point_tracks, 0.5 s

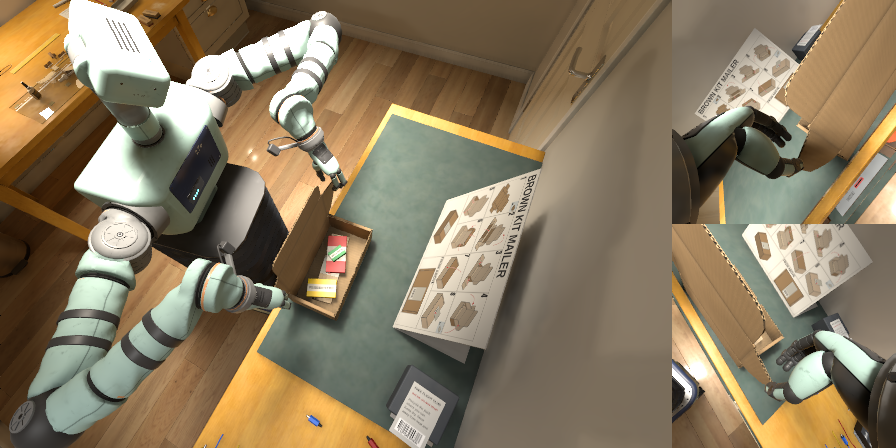R -146 162 689, -20 30 93, 96 24 14, 27, tips 13 20 104, 18 59 105, 4 60 105. L -18 -106 803, 5 41 91, -78 -55 29, 28, tips 13 -19 105, 18 -60 105, 3 -60 105. Base. Camera 1734, -7 -42 -91
0: (268.6, 292.2, 0.577)
1: (257.4, 295.1, 0.685)
2: (278.9, 299.5, 0.692)
3: (0.013, 0.020, 0.104)
4: (0.018, 0.059, 0.105)
5: (0.004, 0.060, 0.105)
10: (324.1, 152.3, 0.693)
11: (320.8, 176.5, 0.810)
12: (335.5, 186.1, 0.796)
13: (0.013, -0.019, 0.105)
14: (0.018, -0.060, 0.105)
15: (0.003, -0.060, 0.105)
base: (0.000, 0.000, 0.000)

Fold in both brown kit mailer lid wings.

0: (269.9, 294.5, 0.603)
1: (263.2, 298.4, 0.714)
2: (280.0, 301.5, 0.717)
3: (0.013, 0.024, 0.104)
4: (0.018, 0.055, 0.105)
5: (0.004, 0.054, 0.105)
10: (325.6, 160.2, 0.720)
11: (323.7, 183.5, 0.835)
12: (334.8, 190.9, 0.824)
13: (0.013, -0.025, 0.104)
14: (0.018, -0.055, 0.105)
15: (0.003, -0.055, 0.105)
